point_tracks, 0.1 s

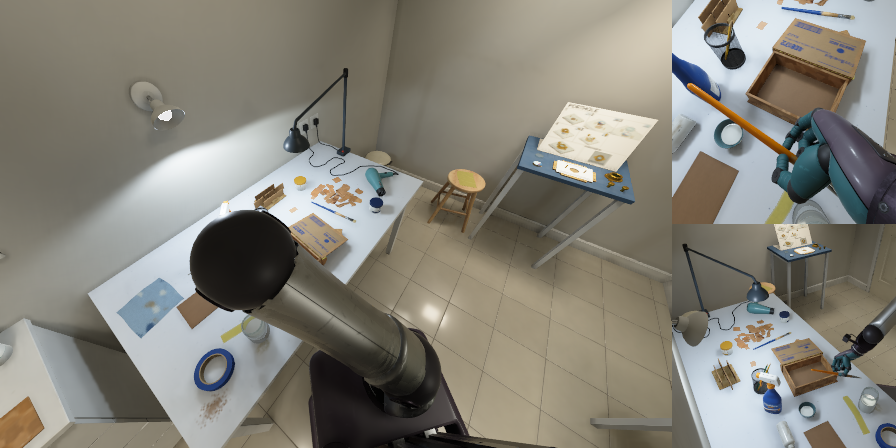R -277 175 768, -63 53 58, 52 -27 81, 0, tips 19 36 105, 19 57 107, 6 45 63, -10 43 55, -22 42 51. Base. Camera 849, 0 -65 -76
0: (270.3, 258.9, 0.699)
1: (251.8, 275.4, 0.760)
2: (256.5, 272.8, 0.776)
3: (0.019, 0.036, 0.105)
4: (0.019, 0.057, 0.107)
5: (0.006, 0.045, 0.063)
6: (-0.010, 0.043, 0.055)
7: (-0.022, 0.042, 0.051)
base: (0.000, 0.000, 0.000)

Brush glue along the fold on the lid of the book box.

0: (265.1, 255.4, 0.703)
1: (244.9, 273.9, 0.754)
2: (249.0, 270.5, 0.772)
3: (0.020, 0.050, 0.098)
4: (0.021, 0.043, 0.099)
6: (-0.011, 0.043, 0.055)
7: (-0.022, 0.042, 0.050)
